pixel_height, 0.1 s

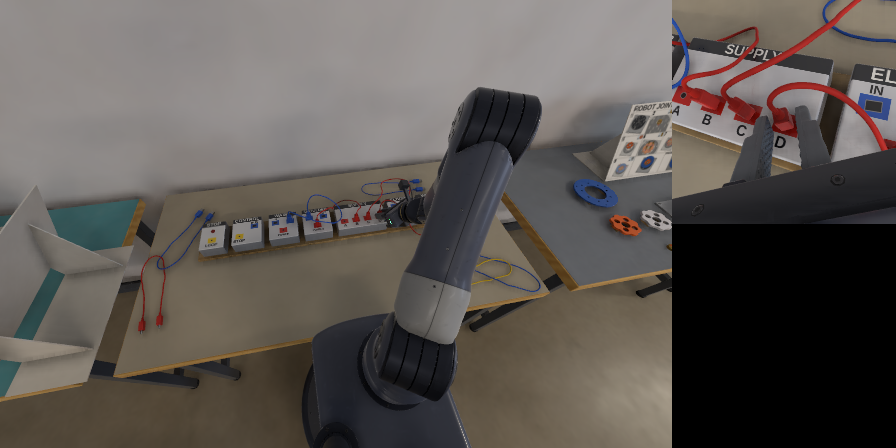R 161 688 544, -45 72 52, 76 0 65, 23. Base. Head -10 54. Camera 770, 0 81 59, 100 0 0

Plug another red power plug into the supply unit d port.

R383211096 B500500500 E501500
